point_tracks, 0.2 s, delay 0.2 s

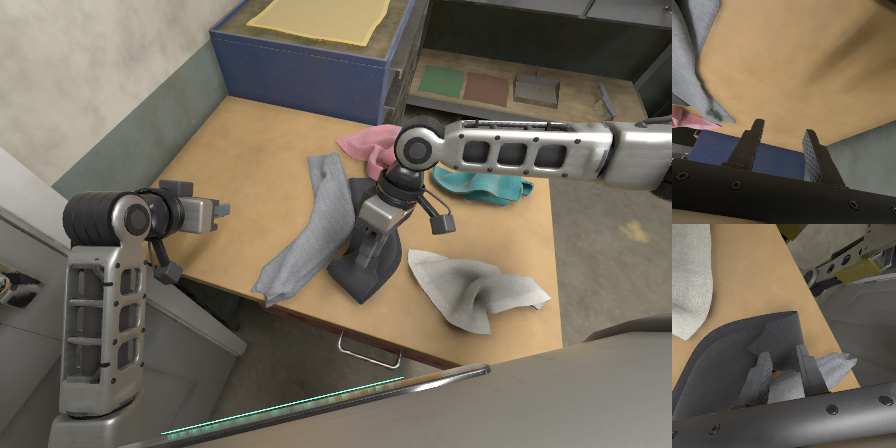R 57 52 519, -26 77 59, -58 36 -73, 30. L -227 -30 533, 10 -12 99, -99 -13 8, 46. Base. Head -12 57. Camera 1339, 0 -54 -84
0: (394.0, 196.6, 0.448)
1: (374.8, 246.9, 0.537)
2: (360.5, 259.5, 0.501)
10: (163.2, 211.9, 0.415)
11: (190.6, 203.9, 0.536)
12: (225.9, 208.7, 0.530)
base: (0.000, 0.000, 0.000)
head: (-0.201, 1.001)

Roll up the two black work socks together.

0: (374.9, 215.7, 0.426)
1: (370.6, 251.6, 0.532)
2: (351.9, 270.7, 0.504)
10: (163.1, 211.8, 0.415)
11: (190.6, 203.9, 0.536)
12: (225.9, 208.6, 0.530)
head: (-0.199, 1.001)
